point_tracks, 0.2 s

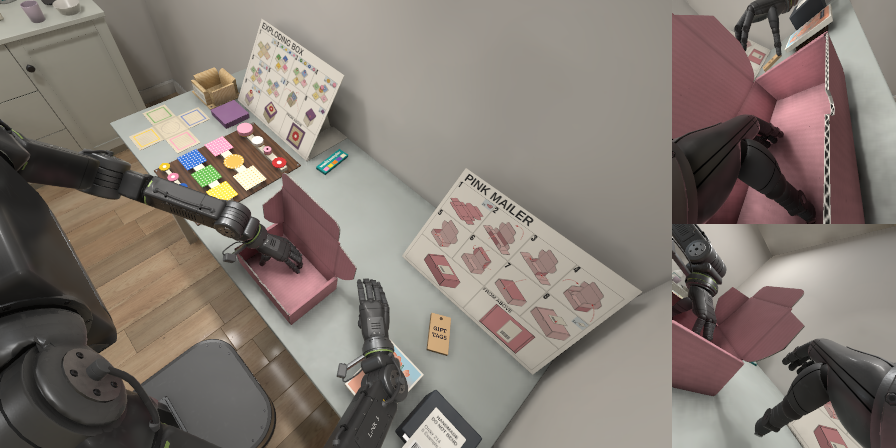R 61 179 812, -10 -23 97, -2 -97 -23, 74, tips 13 -4 105, 18 83 106, 4 82 106, -11 83 102, -23 82 89. L -152 115 939, -2 57 82, -98 -15 8, 81, tips 13 11 103, 18 -89 104, 3 -89 104, -10 -90 102, -23 -88 86. Base. Camera 858, 5 -57 -82
0: (371.3, 325.5, 0.696)
1: (360.9, 317.5, 0.823)
2: (360.9, 280.4, 0.801)
3: (0.013, -0.004, 0.105)
4: (0.018, 0.083, 0.106)
5: (0.004, 0.082, 0.106)
6: (-0.011, 0.083, 0.102)
7: (-0.023, 0.082, 0.089)
10: (273.6, 242.4, 0.840)
11: (261.1, 262.4, 0.943)
12: (297.1, 268.5, 0.935)
13: (0.013, 0.011, 0.103)
14: (0.018, -0.089, 0.104)
15: (0.003, -0.089, 0.104)
16: (-0.010, -0.090, 0.102)
17: (-0.023, -0.088, 0.086)
base: (0.000, 0.000, 0.000)

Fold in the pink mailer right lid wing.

0: (371.2, 324.5, 0.699)
1: (361.4, 316.5, 0.826)
2: (361.9, 279.7, 0.805)
4: (0.018, 0.082, 0.106)
7: (-0.024, 0.083, 0.088)
10: (274.1, 244.5, 0.848)
11: (260.8, 263.9, 0.950)
12: (296.6, 270.2, 0.943)
14: (0.018, -0.090, 0.104)
15: (0.003, -0.090, 0.105)
16: (-0.010, -0.089, 0.102)
17: (-0.023, -0.087, 0.086)
